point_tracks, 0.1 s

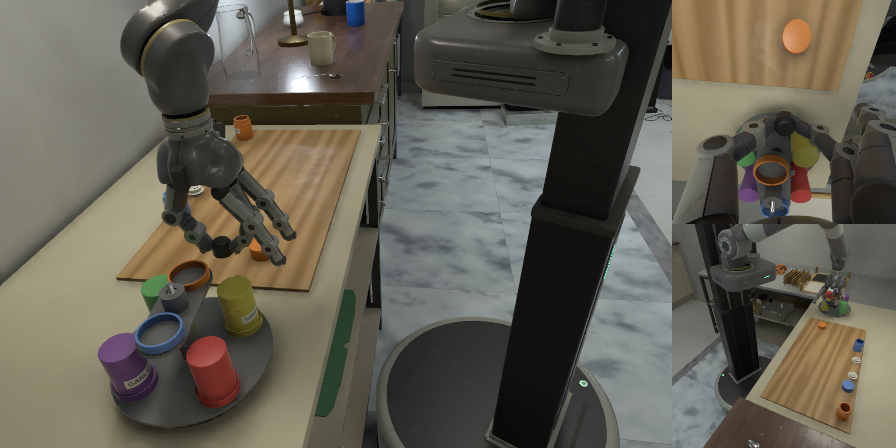R -176 24 708, 7 82 56, 99 2 -17, 25, tips 0 -24 175, 30 99 175, 0 24 178, -30 98 175. Base. Camera 533, -8 -82 -56
0: (199.6, 168.4, 0.641)
1: (204.4, 238.6, 0.712)
2: (232.6, 239.5, 0.704)
3: (0.000, -0.024, 0.175)
4: (0.030, 0.099, 0.175)
5: (0.000, 0.024, 0.178)
6: (-0.030, 0.098, 0.175)
base: (0.000, 0.000, 0.000)

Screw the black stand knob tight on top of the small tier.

0: (182.9, 155.7, 0.599)
1: (194.2, 232.6, 0.667)
2: (215.1, 231.7, 0.665)
3: (0.000, -0.005, 0.168)
4: (0.030, 0.097, 0.175)
5: (0.000, -0.005, 0.166)
6: (-0.030, 0.094, 0.176)
